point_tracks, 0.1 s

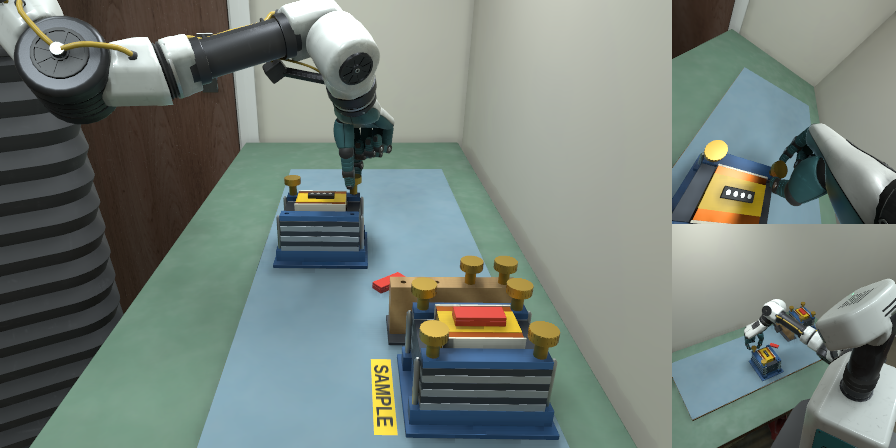R 28 -75 830, 1 91 42, 29 -40 87, 13, tips 16 27 125, 15 65 126, 7 45 69, -10 42 62, -22 41 56. Base. Camera 398, -1 -91 -41
0: (353.4, 96.0, 0.780)
1: (350.5, 177.7, 0.816)
2: (356.0, 170.9, 0.845)
3: (0.016, 0.027, 0.125)
4: (0.015, 0.065, 0.126)
5: (0.007, 0.045, 0.069)
6: (-0.010, 0.042, 0.062)
7: (-0.022, 0.041, 0.056)
base: (0.000, 0.000, 0.000)

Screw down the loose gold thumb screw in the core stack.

0: (353.0, 95.8, 0.781)
1: (349.6, 178.1, 0.814)
2: (356.1, 170.3, 0.847)
3: (0.010, 0.025, 0.125)
4: (0.020, 0.068, 0.126)
5: (0.007, 0.045, 0.068)
